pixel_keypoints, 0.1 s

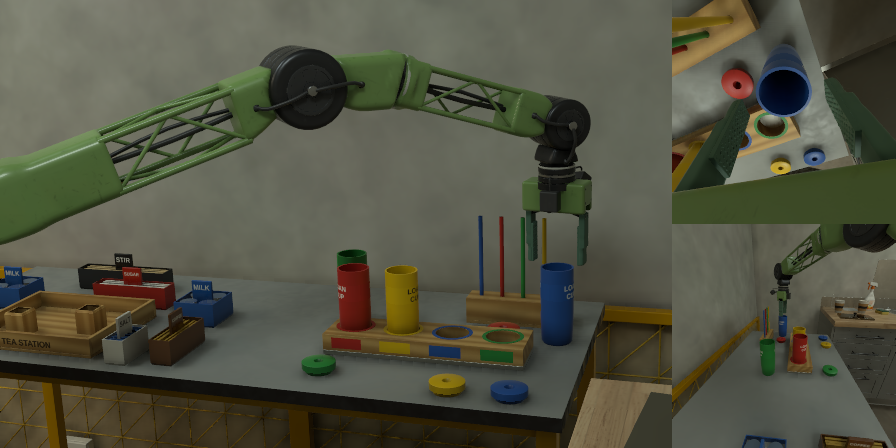R 391 60 1832, 5 97 24, 86 8 -51, 78. Base. Camera 675, -5 -97 -24

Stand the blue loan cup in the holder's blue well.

R718468502 B500500500
